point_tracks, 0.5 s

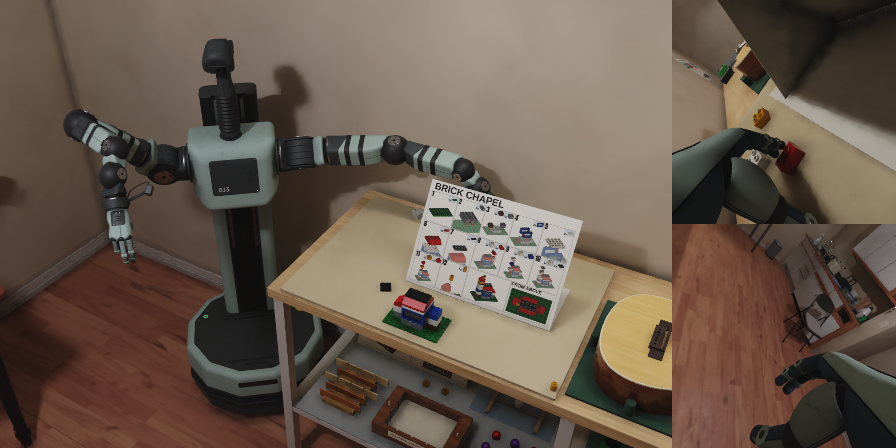R -531 74 1832, 2 82 58, 21 56 -80, 46, tips 13 10 104, 20 68 106, 5 69 106, -8 34 55. L 498 76 2129, 6 83 56, -79 -30 54, 81, tips 12 11 103, 20 -89 104, 5 -90 105, -8 -34 56. Base. Camera 1335, -2 -81 -58
0: (120.0, 213.4, 1.763)
1: (129.2, 244.3, 1.859)
2: (128.7, 259.4, 1.806)
3: (0.013, 0.010, 0.104)
4: (0.020, 0.068, 0.106)
5: (0.005, 0.069, 0.106)
6: (-0.008, 0.034, 0.055)
10: (504.2, 214.8, 2.062)
11: (486.2, 242.9, 2.156)
12: (516.8, 253.7, 2.102)
13: (0.012, 0.011, 0.103)
14: (0.020, -0.089, 0.104)
15: (0.005, -0.090, 0.105)
16: (-0.008, -0.034, 0.056)
base: (0.000, 0.000, 0.000)

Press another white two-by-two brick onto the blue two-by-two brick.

0: (120.3, 213.2, 1.763)
1: (129.5, 244.1, 1.859)
2: (129.0, 259.3, 1.806)
6: (-0.008, 0.034, 0.056)
10: (504.4, 215.1, 2.062)
11: (486.4, 243.1, 2.156)
12: (517.0, 254.0, 2.102)
13: (0.012, 0.010, 0.103)
15: (0.005, -0.089, 0.105)
16: (-0.008, -0.034, 0.055)
base: (-0.003, -0.004, 0.000)
